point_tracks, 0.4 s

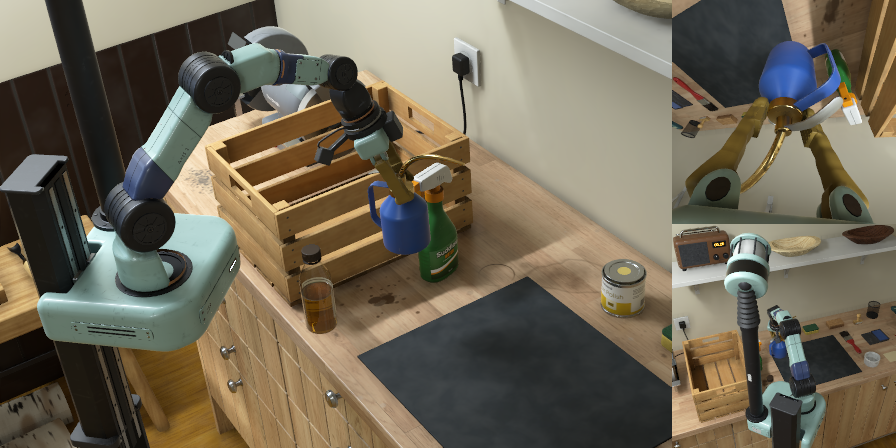R 106 -62 1786, 48 74 48, 5 -57 82, 39. Camera 1254, -11 -82 -56
0: (366.4, 125.4, 1.729)
1: (401.1, 194.0, 1.762)
2: (401.3, 174.1, 1.810)

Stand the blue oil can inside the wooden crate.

0: (329.7, 79.8, 1.745)
1: (368.3, 142.3, 1.794)
2: (360.5, 128.2, 1.834)
